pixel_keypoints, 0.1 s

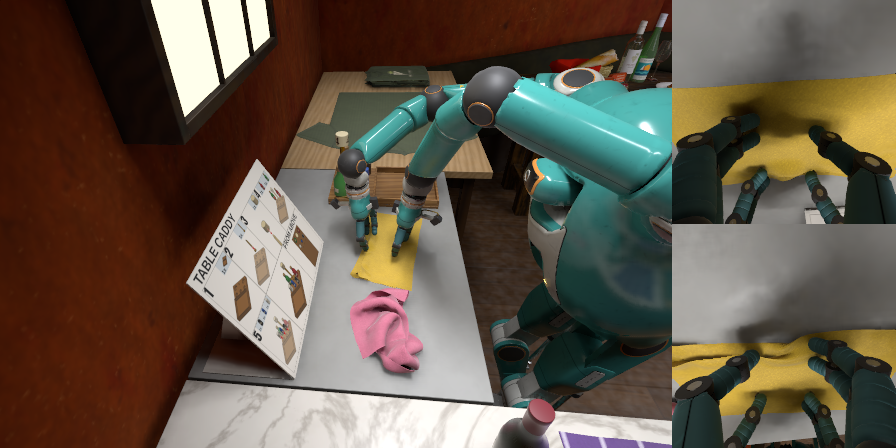R 89 39 1080, 21 80 56, 27 -60 75, 51, tips 0 -35 145, 12 34 146, -12 34 147. L 172 53 1058, -11 73 67, -38 59 -71, 52, tips 0 35 146, 12 -33 146, -12 -34 147. Base. Camera 711, -4 -79 -61

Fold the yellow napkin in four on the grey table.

R523468503529532506533511500t500505500i500496501m500495500 L572479502558540504565518499t500495500i500504501m500505500
